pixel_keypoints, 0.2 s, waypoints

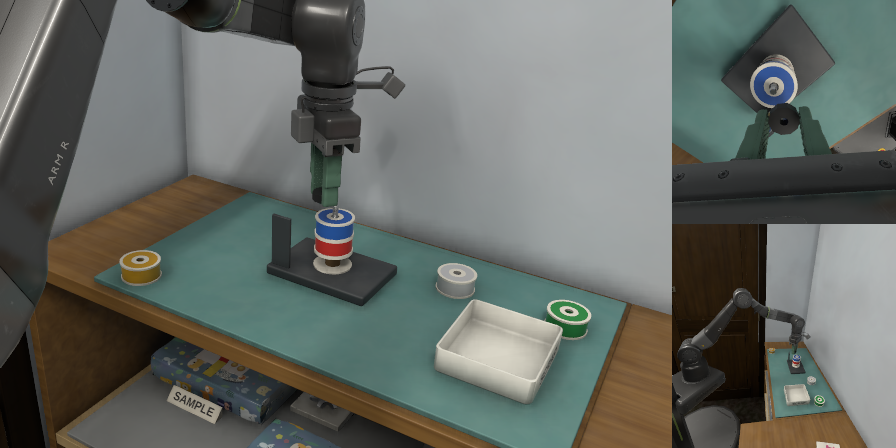R -16 -44 957, -5 90 44, 38 43 -82, 30. Base. Camera 1311, 5 -90 -44

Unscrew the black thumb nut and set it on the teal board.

R464356475459480463464490489 B500500500
